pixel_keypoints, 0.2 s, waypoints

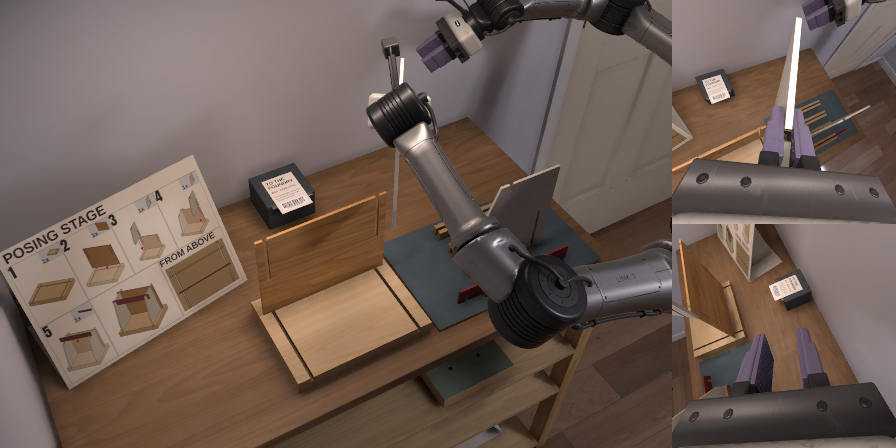R 189 -342 1566, -80 53 29, -23 -71 66, 28. L 106 -192 1273, 9 -20 98, 100 5 -8, 6. Base. Camera 1293, -1 -68 -73

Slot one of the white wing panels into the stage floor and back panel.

R640197500594261500587241500 L528363455522352460509355457 B500500500
